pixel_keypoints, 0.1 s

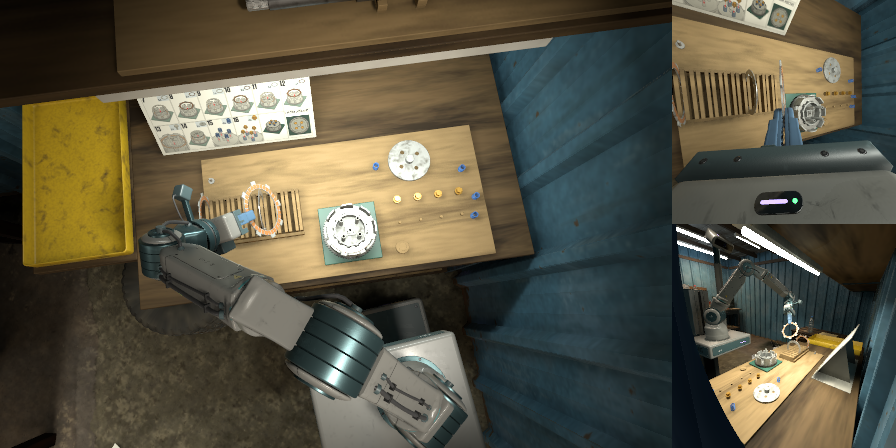R -185 -15 899, 44 -29 85, 83 -23 -51, 2. Base. Camera 1128, 0 -19 -98

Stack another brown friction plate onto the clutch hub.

R389524530430496514435493515 B500500500
